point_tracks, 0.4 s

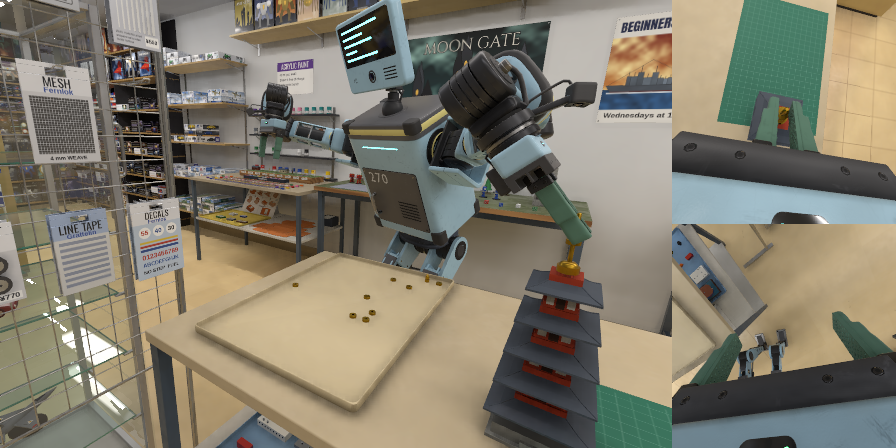R -239 -247 1218, -17 98 14, -58 -21 78, 110. L 284 7 403, 50 85 -16, -58 19 -79, 14. Base. Camera 386, 3 -97 -25
0: (272.6, 119.4, 1.201)
1: (276.1, 154.7, 1.167)
2: (260.4, 152.7, 1.269)
10: (515.6, 146.2, 0.422)
11: (575.1, 231.9, 0.389)
12: (575.8, 226.1, 0.416)
base: (0.000, 0.000, 0.000)

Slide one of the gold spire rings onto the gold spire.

10: (514.7, 154.0, 0.424)
11: (573.9, 238.5, 0.397)
12: (574.3, 234.7, 0.413)
